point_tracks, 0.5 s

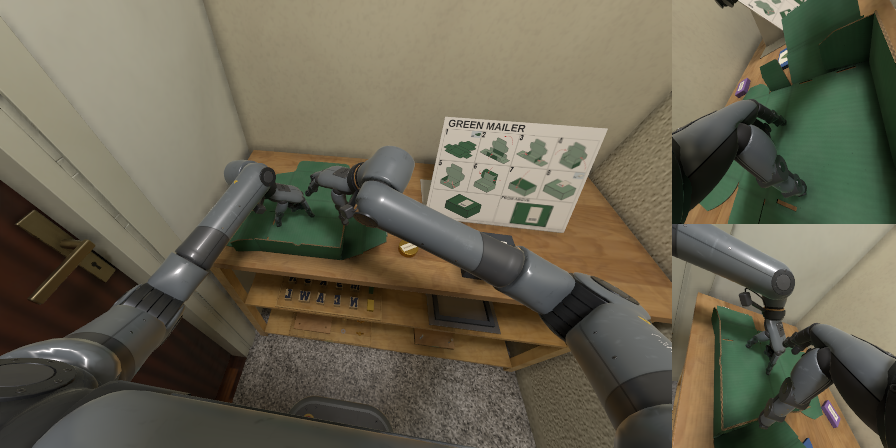R -19 -47 615, -13 51 85, -69 -66 29, 96, tips 17 -13 122, 29 106 123, 6 107 124, -18 107 121. L -130 -21 789, -1 64 76, -88 36 -31, 61, tips 16 5 123, 29 -102 125, 6 -44 75, -13 -41 67. Base. Head 8 50. Camera 614, 0 -64 -77
0: (333.2, 169.7, 0.513)
1: (343.7, 219.2, 0.598)
2: (311.4, 189.1, 0.632)
3: (0.017, -0.013, 0.122)
4: (0.029, 0.106, 0.123)
5: (0.006, 0.107, 0.124)
6: (-0.018, 0.107, 0.121)
10: (288.5, 187.6, 0.697)
11: (281.4, 220.8, 0.776)
12: (305.4, 211.9, 0.801)
13: (0.016, 0.005, 0.123)
14: (0.029, -0.102, 0.125)
15: (0.006, -0.044, 0.075)
16: (-0.013, -0.041, 0.067)
base: (0.000, 0.000, 0.000)
head: (0.141, 0.874)

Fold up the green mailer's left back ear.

0: (319.8, 165.2, 0.591)
1: (340.6, 206.7, 0.672)
2: (301.7, 194.5, 0.697)
3: (0.017, -0.012, 0.122)
4: (0.029, 0.107, 0.123)
10: (282.1, 176.1, 0.683)
11: (277.5, 210.4, 0.765)
12: (299.3, 201.1, 0.789)
13: (0.017, 0.004, 0.124)
14: (0.028, -0.097, 0.125)
15: (0.006, -0.044, 0.074)
16: (-0.013, -0.040, 0.067)
base: (0.000, 0.000, 0.001)
head: (0.143, 0.873)
